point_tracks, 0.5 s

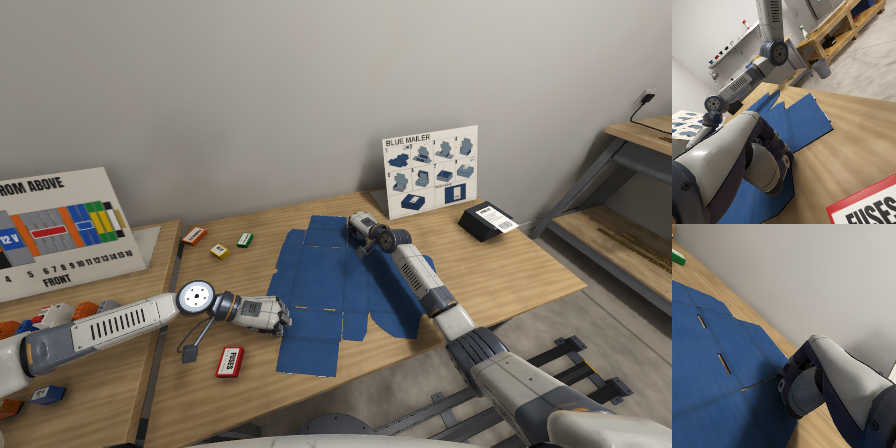R 54 26 832, -27 32 91, -48 -86 16, 0, tips 21 44 80, 17 50 125, 6 43 74, -10 40 66, -22 39 60. L -140 279 576, 33 67 67, -94 22 24, 0, tips 21 -44 80, 19 -39 120, 6 -43 75, -10 -40 66, -22 -39 59. Base. Head 0 45. Camera 616, 0 -71 -71
0: (361.7, 219.3, 0.723)
1: (350.9, 232.4, 0.830)
2: (348.3, 227.8, 0.834)
3: (0.021, 0.044, 0.080)
4: (0.017, 0.050, 0.125)
5: (0.006, 0.043, 0.074)
6: (-0.010, 0.040, 0.066)
7: (-0.022, 0.039, 0.060)
10: (254.0, 312.7, 0.496)
11: (277.1, 331.8, 0.579)
12: (284.0, 331.0, 0.574)
13: (0.021, -0.044, 0.080)
14: (0.019, -0.039, 0.120)
15: (0.006, -0.043, 0.075)
16: (-0.010, -0.040, 0.066)
17: (-0.022, -0.039, 0.059)
base: (0.000, 0.000, 0.000)
head: (-0.001, 0.786)

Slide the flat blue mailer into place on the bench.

0: (345.0, 221.0, 0.722)
1: (335.4, 234.1, 0.828)
2: (332.7, 229.5, 0.831)
3: (0.021, 0.044, 0.081)
4: (0.017, 0.045, 0.124)
10: (273.6, 332.8, 0.471)
11: (294.6, 351.2, 0.551)
12: (301.9, 351.3, 0.545)
13: (0.021, -0.044, 0.081)
14: (0.016, -0.055, 0.126)
16: (-0.010, -0.040, 0.067)
